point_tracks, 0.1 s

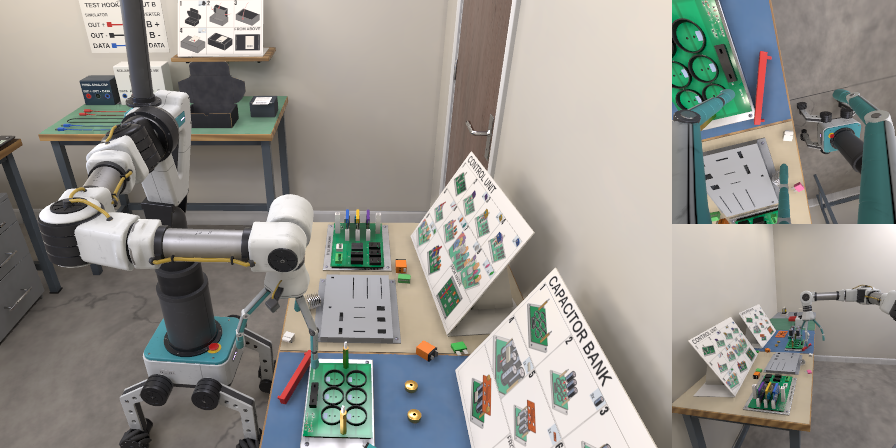R -105 231 1039, -9 80 59, -71 -46 52, 164, tips 0 -89 200, 77 44 200, -76 44 199. Base. Camera 799, -2 -86 -51
0: (285.5, 293.7, 0.969)
1: (314.7, 363.6, 0.991)
2: (254.9, 311.1, 1.087)
3: (0.000, -0.089, 0.200)
4: (0.077, 0.044, 0.200)
5: (-0.076, 0.044, 0.199)
base: (0.000, 0.000, 0.000)

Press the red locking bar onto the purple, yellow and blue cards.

0: (281.8, 303.7, 0.953)
1: (300.7, 380.6, 0.963)
2: (260.7, 315.3, 1.085)
3: (0.000, -0.089, 0.199)
4: (0.076, 0.044, 0.199)
